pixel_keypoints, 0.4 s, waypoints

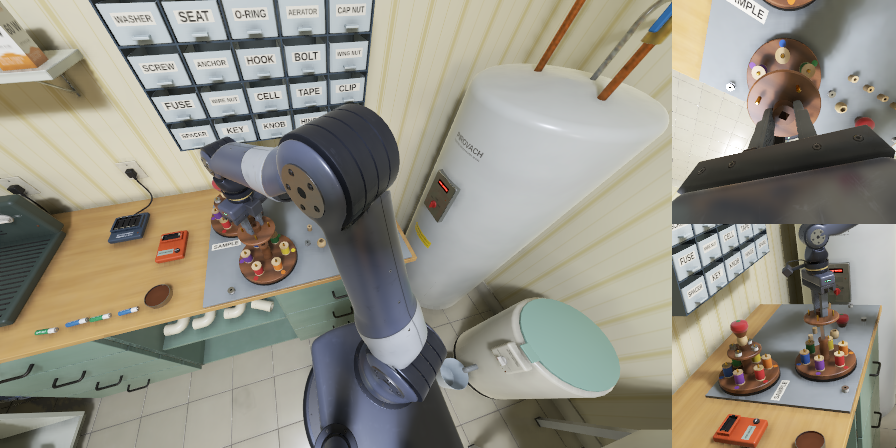R -230 5 633, -1 62 78, 50 -67 54, 29. Base. Camera 700, 1 -62 -78

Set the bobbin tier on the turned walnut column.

R411474565420519568425511543
